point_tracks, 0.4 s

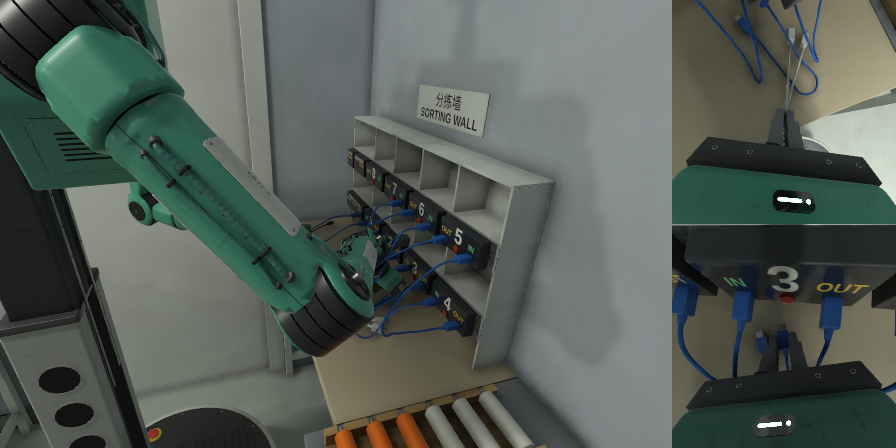R 155 183 936, 47 63 62, 53 36 -77, 15. L -65 173 912, 56 80 22, -23 41 -88, 3. Base. Camera 605, 1 -91 -42
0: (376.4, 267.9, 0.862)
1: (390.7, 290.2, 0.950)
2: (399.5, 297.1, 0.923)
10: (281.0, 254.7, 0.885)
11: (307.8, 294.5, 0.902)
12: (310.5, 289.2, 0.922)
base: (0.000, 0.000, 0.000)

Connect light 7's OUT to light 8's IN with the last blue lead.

0: (376.4, 267.8, 0.863)
1: (392.6, 291.6, 0.944)
2: (397.6, 295.5, 0.929)
10: (265.7, 246.4, 0.916)
11: (293.6, 282.8, 0.941)
12: (297.0, 277.6, 0.956)
